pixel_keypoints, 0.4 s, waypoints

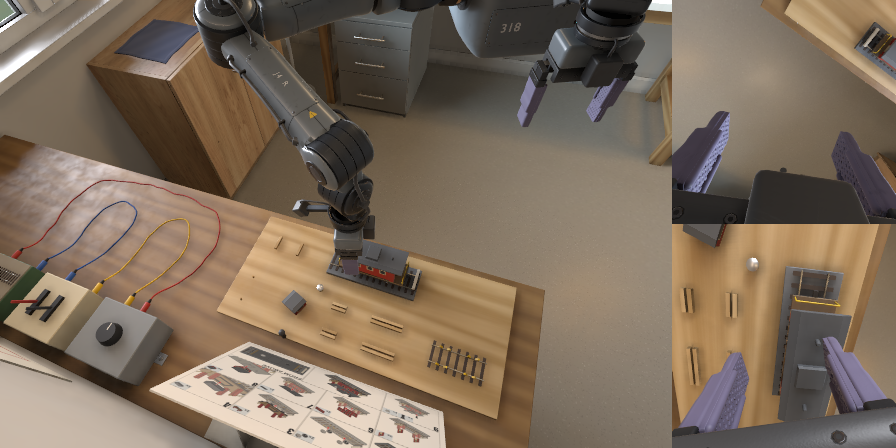R 34 59 765, 9 55 83, 8 -83 55, 67. L 343 -170 572, 9 55 83, -100 5 7, 94. Base. Camera 1611, -9 -55 -83

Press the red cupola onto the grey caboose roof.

R477521508491590511479545503 L760220500 B500500500
